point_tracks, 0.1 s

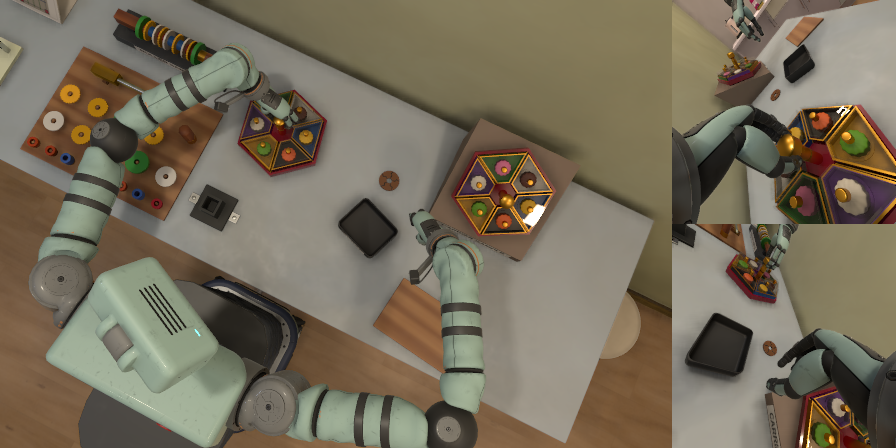R 178 13 1144, -3 16 99, -31 -94 14, 10, tips 12 23 104, 13 56 105, 5 36 62. L -133 -245 1227, -2 15 99, -91 -41 4, 25, tips 13 -21 104, 18 -59 105, 4 -57 105. Base. Camera 1279, 2 -16 -99
0: (426.5, 220.2, 1.025)
1: (417.7, 235.5, 1.141)
2: (413.1, 222.6, 1.146)
3: (0.012, 0.023, 0.104)
4: (0.013, 0.056, 0.105)
5: (0.005, 0.036, 0.062)
10: (274.1, 99.7, 1.109)
11: (270.4, 115.6, 1.228)
12: (287.4, 123.2, 1.226)
13: (0.013, -0.021, 0.104)
14: (0.018, -0.059, 0.105)
15: (0.004, -0.057, 0.105)
base: (0.000, 0.000, 0.000)

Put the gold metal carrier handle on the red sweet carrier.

0: (426.7, 220.2, 1.025)
1: (417.9, 235.6, 1.142)
2: (413.2, 222.5, 1.146)
3: (0.013, 0.023, 0.104)
10: (274.7, 100.3, 1.110)
11: (275.0, 115.6, 1.230)
12: (283.7, 124.3, 1.228)
13: (0.015, -0.036, 0.099)
14: (0.018, -0.048, 0.102)
15: (0.004, -0.051, 0.103)
